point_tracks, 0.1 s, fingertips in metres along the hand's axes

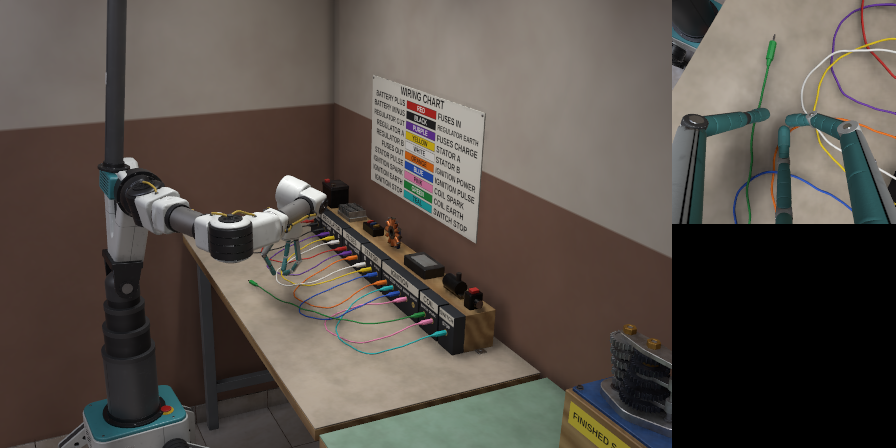R -158 138 2296, -13 77 62, 92 -14 37, 16, tips 0 -27 199, 8 4 200, -7 4 200. Base. Camera 997, 0 -94 -34
0: (285.7, 238.6, 2.222)
1: (276.2, 270.4, 2.290)
2: (287.7, 268.4, 2.303)
3 thumb: (0.000, -0.027, 0.199)
4 index: (0.008, 0.004, 0.200)
5 middle: (-0.007, 0.004, 0.200)
base: (0.000, 0.000, 0.000)

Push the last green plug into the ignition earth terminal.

0: (272.2, 236.6, 2.267)
1: (260.3, 268.6, 2.326)
2: (270.5, 265.8, 2.347)
